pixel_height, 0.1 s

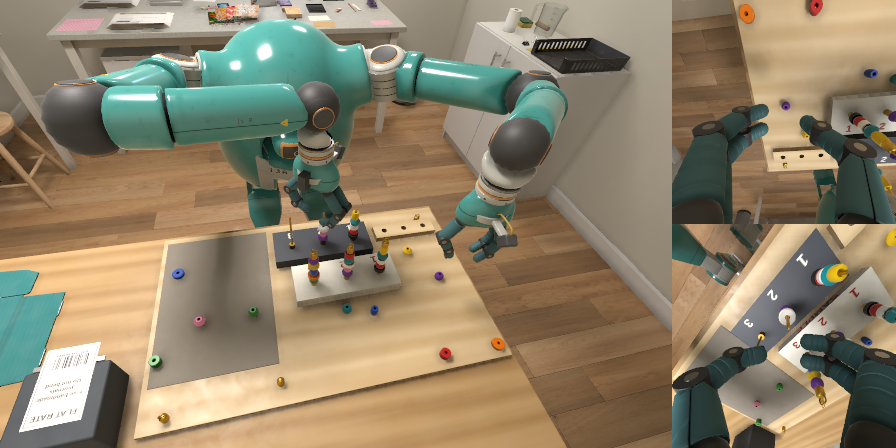R -17 486 465, 0 100 0, 86 0 -51, 32, tips 0 -26 130, 12 24 130, -12 24 131. L 261 481 381, 1 100 0, -100 1 -8, 34, tips 0 26 145, 12 -25 147, -12 -25 146. Base. Camera 622, 4 74 67, 100 -5 0

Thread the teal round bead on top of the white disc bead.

R294224147500500500501t500500500i500500500m500501500 L431263121500500500501t500500500i500500500m500501500
